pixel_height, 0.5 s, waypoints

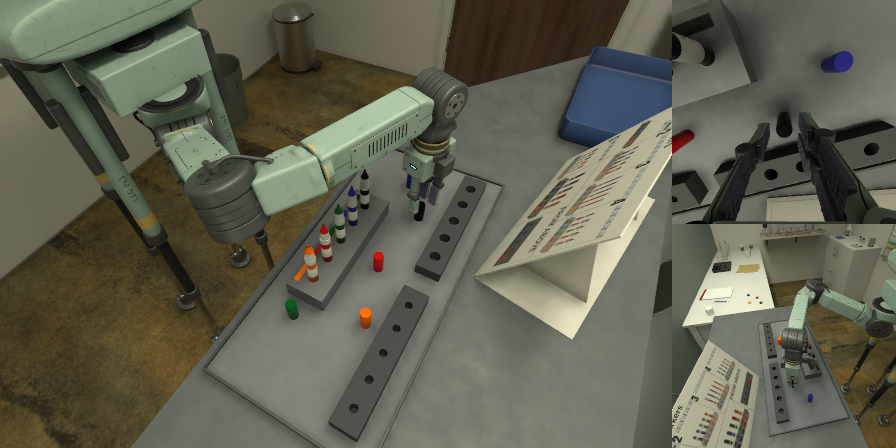R 141 639 565, 0 100 0, 75 0 66, 33. Base. Camera 707, -4 78 62, 100 5 0

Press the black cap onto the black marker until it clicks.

R419208038500500500475 B500500500
